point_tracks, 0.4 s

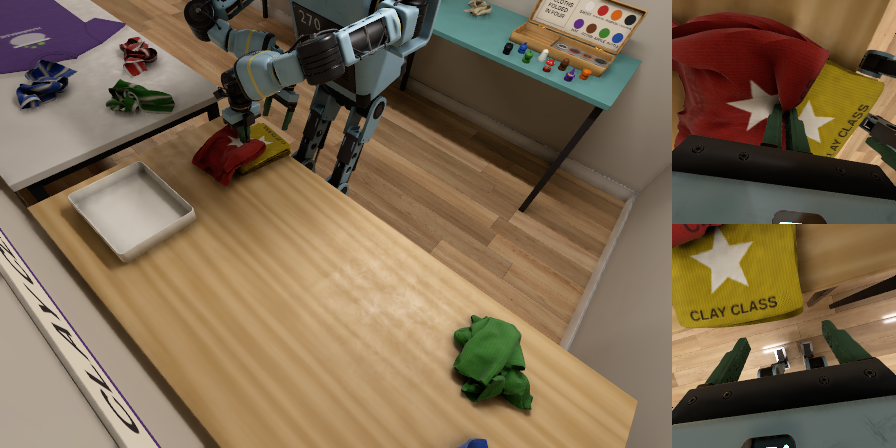R -218 -375 1294, -36 77 53, -71 -59 38, 96. L -302 -285 1194, -10 61 78, 68 -53 50, 7. Base. Camera 844, 10 -62 -78
0: (283.6, 86.3, 1.230)
1: (284.9, 126.6, 1.272)
2: (264.1, 111.0, 1.316)
10: (240.0, 105.9, 1.100)
11: (247.2, 135.6, 1.201)
12: (240.7, 139.0, 1.188)
base: (0.000, 0.000, 0.000)

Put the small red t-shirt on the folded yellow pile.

0: (290.7, 93.2, 1.231)
1: (291.1, 133.3, 1.271)
2: (270.1, 117.5, 1.315)
10: (236.0, 106.6, 1.091)
11: (247.1, 134.2, 1.197)
12: (241.0, 138.1, 1.187)
